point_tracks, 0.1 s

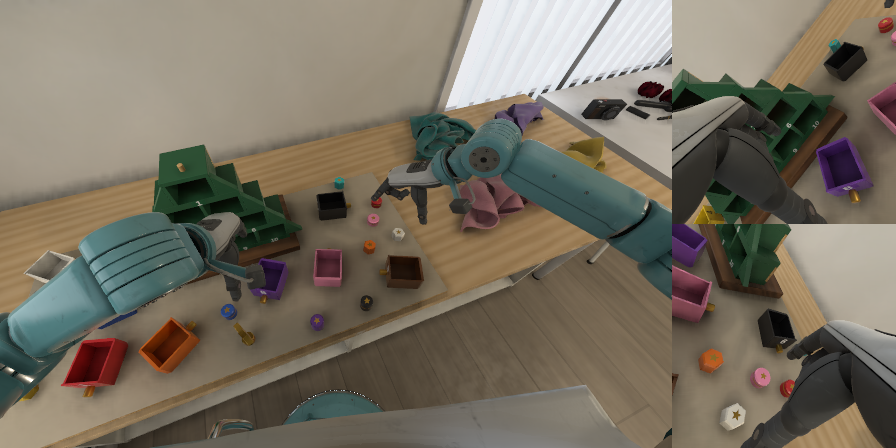R 136 -35 581, 0 59 81, -83 -45 32, 71, tips 15 -12 123, 16 105 124, 6 43 75. L -164 62 451, 0 59 81, 12 80 -59, 72, tips 15 12 123, 15 -106 124, 6 -43 74. Base. Camera 1314, 0 -59 -81
0: (409.7, 165.1, 0.484)
1: (416.7, 216.1, 0.566)
2: (378.6, 198.2, 0.596)
3: (0.015, -0.012, 0.123)
4: (0.016, 0.105, 0.124)
5: (0.006, 0.043, 0.075)
10: (211.9, 216.6, 0.354)
11: (235.5, 284.9, 0.424)
12: (240.8, 237.1, 0.478)
13: (0.015, 0.012, 0.123)
14: (0.015, -0.106, 0.124)
15: (0.006, -0.043, 0.074)
base: (0.000, 0.000, 0.000)

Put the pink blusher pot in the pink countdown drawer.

0: (401.7, 165.9, 0.496)
1: (406.7, 215.5, 0.579)
2: (375.5, 198.4, 0.608)
3: (0.015, -0.004, 0.124)
4: (0.016, 0.096, 0.125)
5: (0.006, 0.043, 0.074)
10: (211.9, 216.7, 0.354)
11: (235.6, 284.9, 0.424)
12: (240.9, 237.1, 0.478)
14: (0.016, -0.106, 0.124)
15: (0.006, -0.043, 0.075)
